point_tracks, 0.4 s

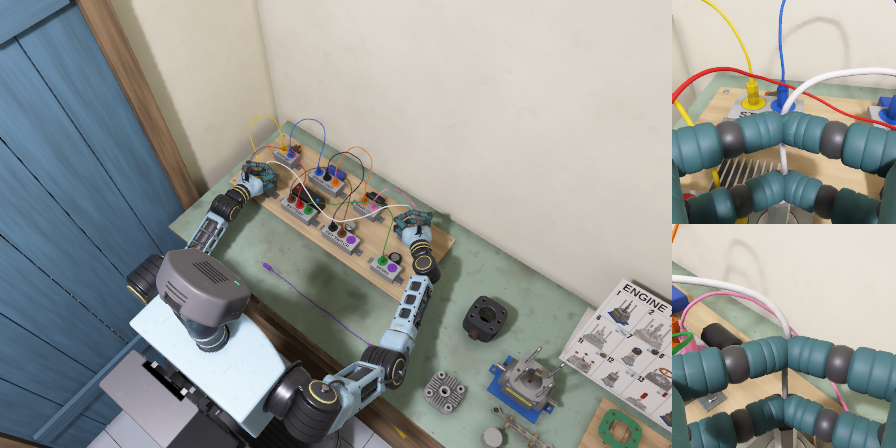R 224 -33 1533, -11 -71 69, 99 -12 4, 0, tips 19 -3 109, 19 7 109, -19 5 110, -19 -5 110. L -219 -183 1642, 50 -62 61, 86 42 -29, 0, tips 19 4 109, 19 -6 109, -19 -5 110, -19 5 110. Base. Camera 1408, -3 -53 -85
0: (417.5, 241.3, 1.450)
1: (405.4, 212.5, 1.533)
2: (411.8, 211.7, 1.534)
3: (0.019, -0.003, 0.109)
4: (0.019, 0.007, 0.109)
5: (-0.019, 0.005, 0.110)
6: (-0.019, -0.005, 0.110)
10: (245.2, 187.8, 1.569)
11: (270.3, 167.8, 1.639)
12: (265.2, 165.5, 1.645)
13: (0.019, 0.004, 0.109)
14: (0.019, -0.006, 0.109)
15: (-0.019, -0.005, 0.110)
16: (-0.019, 0.005, 0.110)
base: (0.000, 0.000, 0.000)

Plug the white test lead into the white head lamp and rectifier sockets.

0: (417.4, 243.1, 1.451)
1: (405.3, 214.2, 1.534)
2: (411.8, 213.4, 1.535)
3: (0.019, 0.014, 0.089)
4: (0.019, -0.018, 0.078)
5: (-0.019, -0.021, 0.076)
6: (-0.019, 0.020, 0.076)
10: (243.8, 188.5, 1.570)
11: (269.0, 168.6, 1.640)
12: (263.9, 166.2, 1.646)
13: (0.019, -0.014, 0.088)
14: (0.019, 0.018, 0.077)
15: (-0.019, 0.021, 0.076)
16: (-0.019, -0.021, 0.076)
